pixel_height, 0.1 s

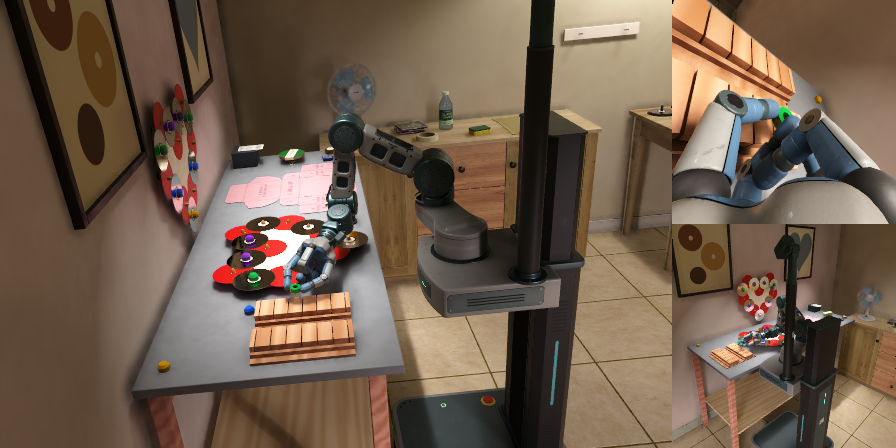R -162 726 1249, -45 27 -85, -89 -11 43, 23, tips 0 -20 157, -23 0 98, 0 22 162, 13 0 133. Base. Camera 793, -4 41 91, 100 9 0

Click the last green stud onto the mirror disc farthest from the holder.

R296283070522488531485t500502499i499500501m500496499r502500498 B500500500
